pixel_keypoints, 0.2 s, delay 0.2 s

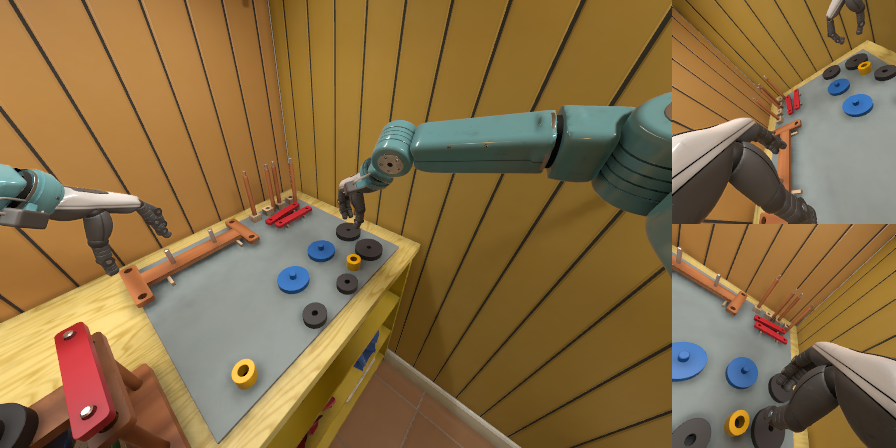R 38 -13 549, 0 81 58, -45 -52 73, 32, tips 16 22 124, 21 69 125, 4 69 125. L -355 42 406, 0 81 59, -23 57 -79, 86, tips 15 4 124, 21 -96 127, 5 -98 125. Base. Head -8 36. Camera 476, 0 -81 -59

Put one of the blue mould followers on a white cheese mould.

R487451632492517624486503610t500501500i500501500m500501500 L264444500273567494330506505t500500500i501496498 B500500500
